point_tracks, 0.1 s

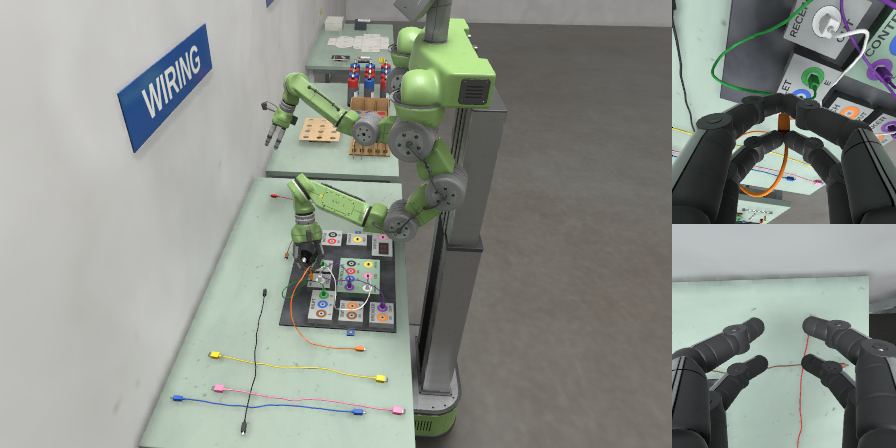R -244 -319 1829, -41 72 57, 9 -59 81, 30, tips 18 -23 147, 18 23 146, -18 23 147, -18 -23 147. L -84 134 1478, 6 94 34, 97 -14 22, 0, tips 18 4 145, 18 -5 146, -18 -8 146, -18 8 146. Base. Camera 1925, 0 -81 -59
0: (282.7, 114.5, 1.761)
1: (270.8, 143.7, 1.809)
2: (273.4, 137.9, 1.850)
3: (0.018, -0.023, 0.147)
4: (0.018, 0.023, 0.146)
5: (-0.018, 0.023, 0.147)
6: (-0.018, -0.023, 0.147)
10: (305.1, 230.0, 1.438)
11: (311.4, 265.3, 1.480)
12: (305.2, 266.3, 1.476)
13: (0.018, 0.004, 0.145)
14: (0.018, -0.005, 0.146)
15: (-0.018, -0.008, 0.146)
16: (-0.018, 0.008, 0.146)
base: (0.000, 0.000, 0.000)

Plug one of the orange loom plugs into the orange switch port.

0: (282.6, 114.5, 1.761)
1: (270.7, 143.7, 1.809)
2: (273.2, 137.9, 1.849)
6: (-0.018, -0.023, 0.146)
10: (325.3, 232.0, 1.431)
11: (332.1, 267.9, 1.469)
12: (325.9, 269.1, 1.465)
13: (0.018, -0.027, 0.122)
14: (0.018, 0.039, 0.108)
15: (-0.018, 0.038, 0.108)
16: (-0.018, -0.038, 0.107)
